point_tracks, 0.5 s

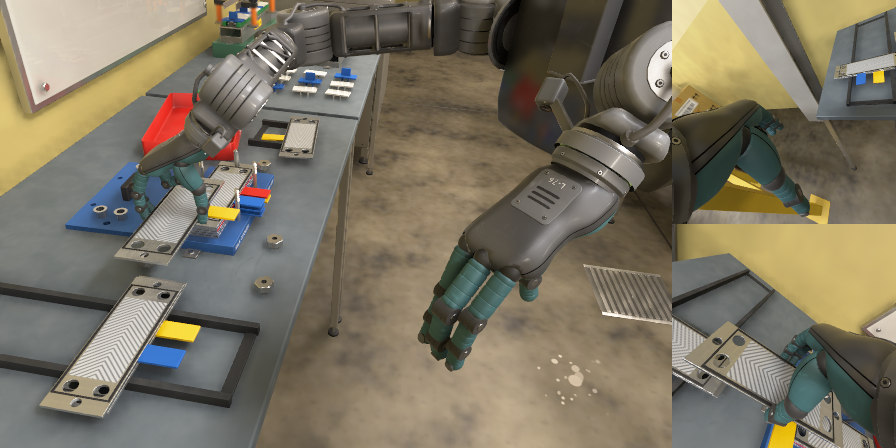R -245 -17 770, -5 81 58, -99 -13 10, 70, tips 14 3 124, 23 89 125, 6 89 125, -10 43 56. L 129 76 443, -5 83 56, 85 -26 46, 96, tips 15 12 123, 21 -106 124, 4 -106 125, -12 -107 122. Base. Camera 533, 5 -83 -56
0: (161.6, 139.6, 0.701)
1: (201.6, 215.6, 0.766)
2: (144.6, 207.7, 0.775)
3: (0.014, 0.003, 0.124)
4: (0.023, 0.089, 0.125)
5: (0.006, 0.089, 0.125)
6: (-0.010, 0.043, 0.056)
10: (518.4, 191.9, 0.376)
11: (527.9, 289.3, 0.470)
12: (432.8, 334.5, 0.416)
13: (0.015, 0.012, 0.123)
14: (0.021, -0.106, 0.124)
15: (0.004, -0.106, 0.125)
16: (-0.012, -0.107, 0.122)
base: (0.000, 0.000, 0.000)

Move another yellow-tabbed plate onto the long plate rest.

0: (114.3, 186.0, 0.600)
1: (159.1, 268.4, 0.666)
2: (104.5, 260.0, 0.673)
3: (0.015, 0.029, 0.122)
4: (0.023, 0.076, 0.125)
5: (0.006, 0.076, 0.124)
10: (518.5, 192.1, 0.376)
11: (527.9, 289.4, 0.470)
12: (432.8, 334.6, 0.416)
